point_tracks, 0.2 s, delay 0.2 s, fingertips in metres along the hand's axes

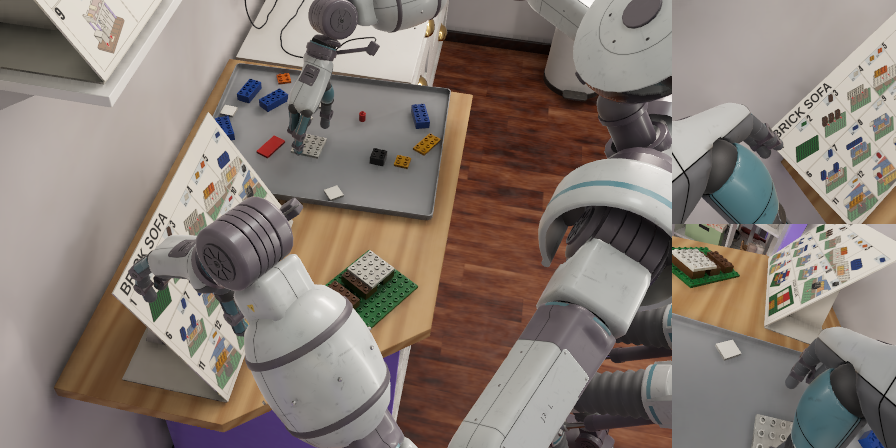R -52 -194 1669, 0 67 74, -55 62 -56, 53, tips 21 8 153, 22 108 155, 9 54 93. L -193 112 1076, 0 66 75, 87 37 -32, 119, tips 21 14 152, 30 -130 154, 6 -130 154. Base. Camera 1183, 1 -66 -75
0: (309.5, 89.0, 1.580)
1: (320.2, 124.1, 1.690)
2: (301.0, 142.9, 1.649)
3 thumb: (0.021, 0.008, 0.153)
4 index: (0.022, 0.108, 0.155)
5 middle: (0.009, 0.054, 0.093)
10: (184.0, 248.6, 0.986)
11: (237.8, 324.1, 1.054)
12: (156.2, 284.2, 1.098)
13 thumb: (0.021, 0.014, 0.152)
14 index: (0.030, -0.130, 0.154)
15 middle: (0.006, -0.130, 0.154)
base: (0.000, 0.000, 0.000)

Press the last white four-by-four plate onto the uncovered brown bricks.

0: (304.9, 87.7, 1.607)
1: (312.5, 121.0, 1.720)
2: (300.5, 142.0, 1.674)
3 thumb: (0.021, 0.007, 0.153)
10: (183.8, 248.7, 0.986)
11: (237.7, 324.0, 1.053)
12: (156.1, 284.1, 1.098)
